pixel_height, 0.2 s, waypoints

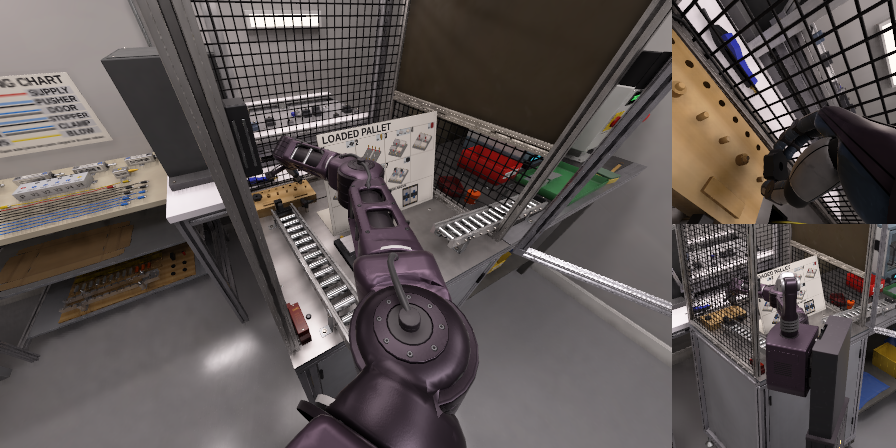R -138 424 695, 24 94 25, -42 -13 90, 31, tips 12 16 104, 20 59 105, 6 60 106, -8 34 48, -18 34 44. Base. Head -60 43. Camera 515, 0 68 73, 100 0 0

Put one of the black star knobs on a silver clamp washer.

R287178101493492514485t502512498i500496499m500495498r500501499l500500500 B501500500
